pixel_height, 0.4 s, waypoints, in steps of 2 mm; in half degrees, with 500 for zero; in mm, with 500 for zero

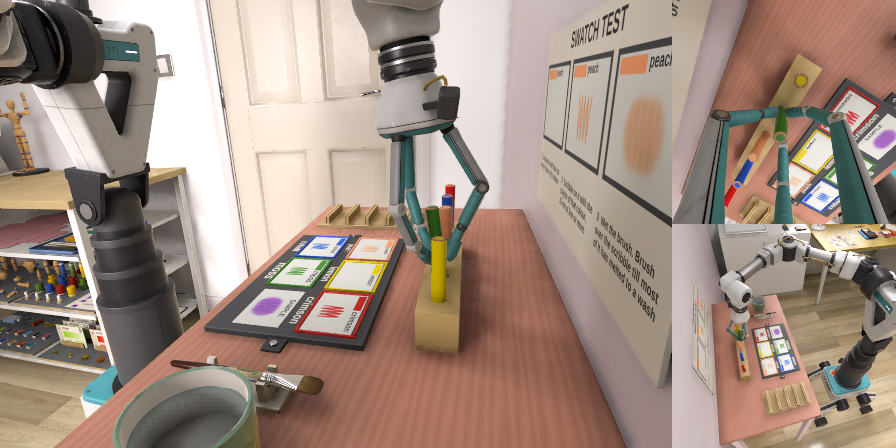R 105 189 446, 12 99 -5, -95 13 30, 9, tips 0 -15 198, 8 3 198, -9 3 198. Camera 1024, -2 31 95, 100 7 0

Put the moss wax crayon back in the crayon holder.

R438260413503500511503t500520493i481484489m518485490
